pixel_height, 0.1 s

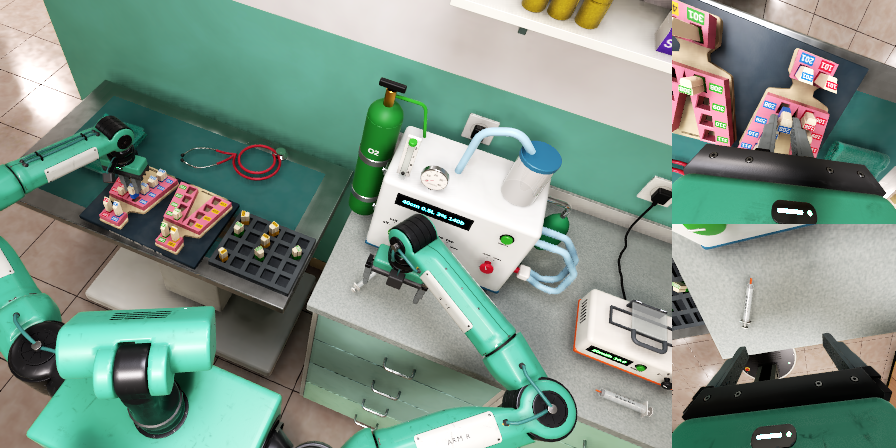R 235 991 543, 0 100 0, 93 0 -37, 110. L -453 1156 912, 0 100 -1, -97 0 26, 20. Camera 1248, 9 81 58, 99 -11 0

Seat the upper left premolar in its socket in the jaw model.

R390287257500500500500 L132187089500500500495
